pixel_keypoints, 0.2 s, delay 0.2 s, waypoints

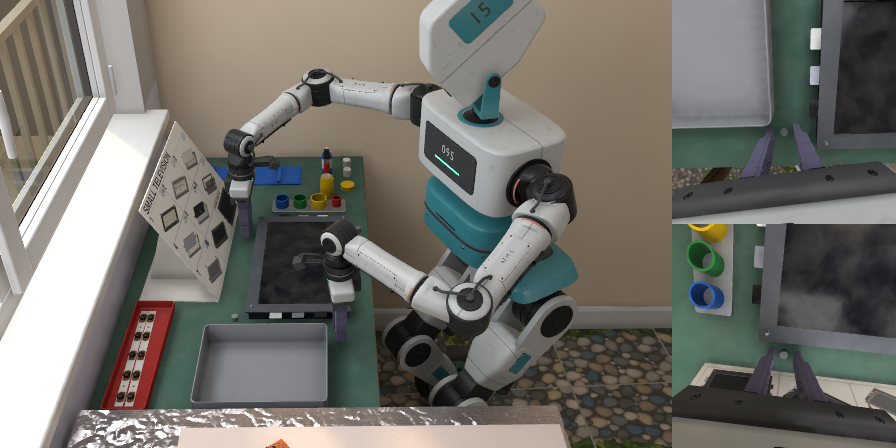R -238 12 2039, 0 82 58, -3 58 -82, 34. L 8 238 1716, 1 81 58, -13 -58 80, 34. Base. Camera 1949, -1 -82 -58

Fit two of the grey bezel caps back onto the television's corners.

R407452502412499502409517502 L503600503501648503504673503 B500500500
